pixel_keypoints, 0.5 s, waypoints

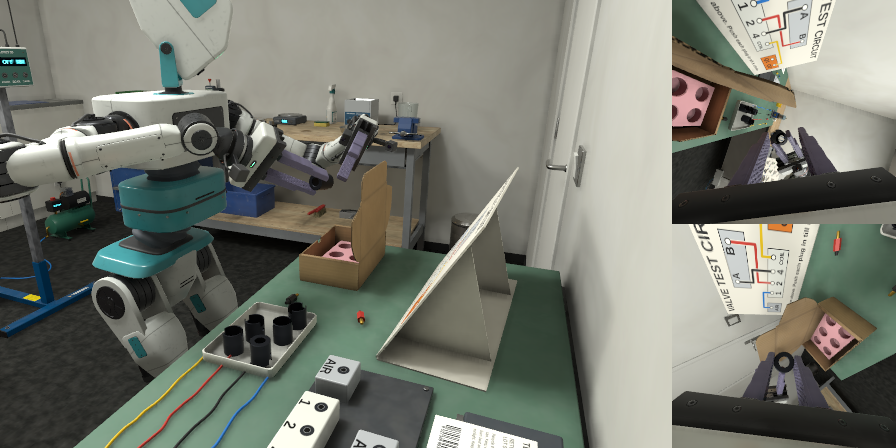R -42 -87 952, 77 27 58, -60 62 50, 34. L 28 -133 1042, -20 50 -85, 39 -75 -53, 52. Base. Camera 479, 0 -94 -33

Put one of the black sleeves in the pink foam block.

R443400537496407535486428533 L520383500517393502505429498 B500500500
